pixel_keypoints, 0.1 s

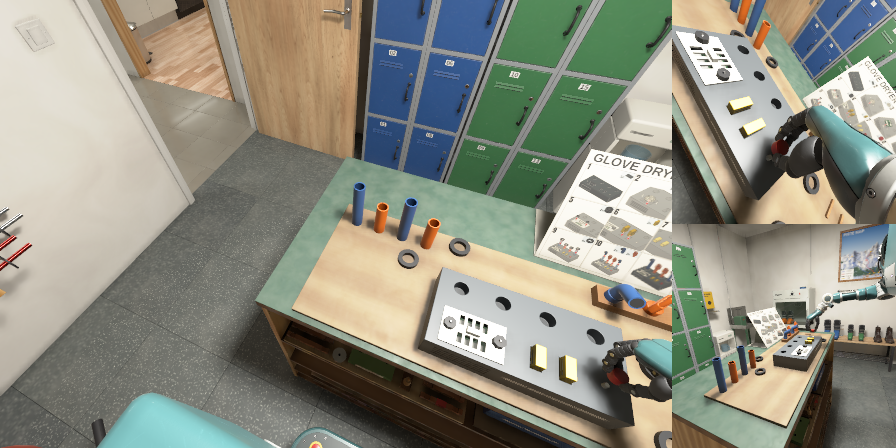R 505 270 539, 1 61 79, -12 -78 61, 16, tips 15 31 124, 24 62 125, 5 62 125, -10 43 56, -22 41 51. Base. Camera 733, 0 -62 -79

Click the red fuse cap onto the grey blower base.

R835704524783739528774720511t503528489i496484494m500487494r500500500l501499501 B500500500
